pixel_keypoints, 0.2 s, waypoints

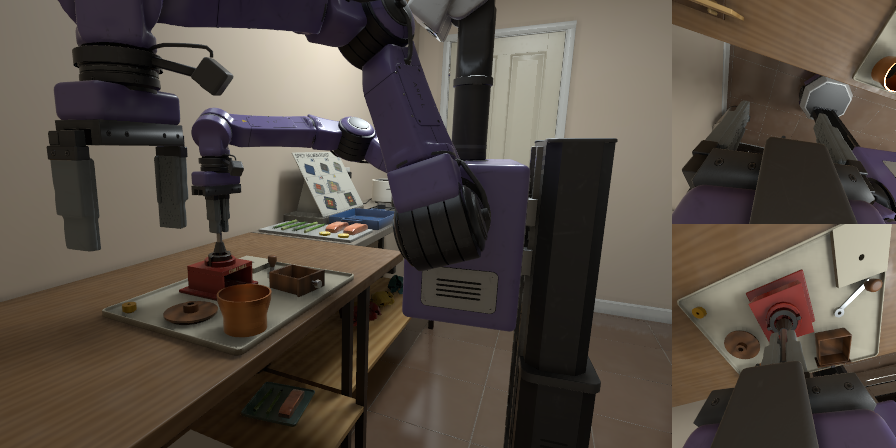R -259 6 907, 0 98 18, 60 -14 79, 11. L -191 1 386, -1 98 18, 34 -17 92, 94. Base. Camera 324, 1 -98 -18

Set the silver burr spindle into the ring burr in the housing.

R380426500379508506387506496 L287302499 B500500500
